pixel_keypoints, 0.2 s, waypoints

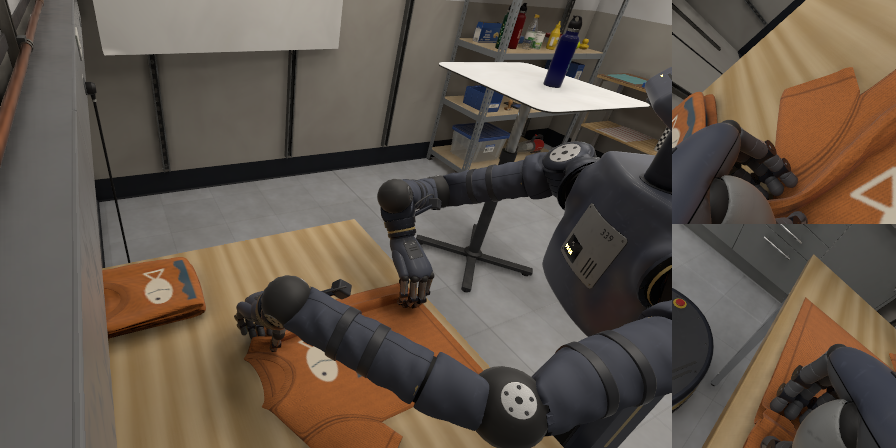R 164 156 919, -10 83 55, 45 54 -71, 21, tips 15 27 125, 21 62 126, 4 64 125, -12 63 122, -28 65 109. L -123 211 782, -11 82 56, 45 54 -71, 22, tips 15 -27 124, 21 -63 126, 4 -63 125, -12 -64 122, -28 -68 109. Base. Camera 637, 11 -83 -55

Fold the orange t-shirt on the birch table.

R585542499569599495576613504t500506500i500492499m500495500r500494500l500495500 L435600498437680501431661494t500496500i500506499m500505500r500505500l500506500 B500500500
